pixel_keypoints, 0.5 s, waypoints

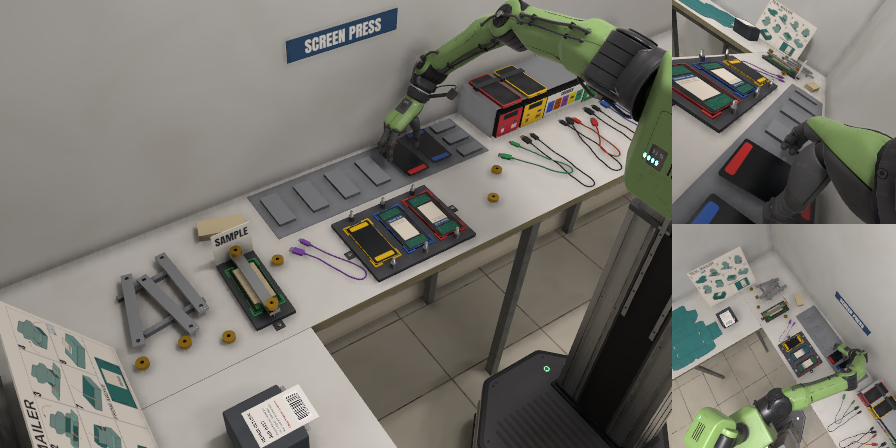R 173 -196 1754, 4 75 65, -83 39 -40, 77, tips 15 1 124, 24 93 126, 6 93 125, -10 40 66. Base. Camera 1128, -1 -71 -70

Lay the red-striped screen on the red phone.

R568341505581386508550407506t500501500i500499500m500499500r500500501 B500500500
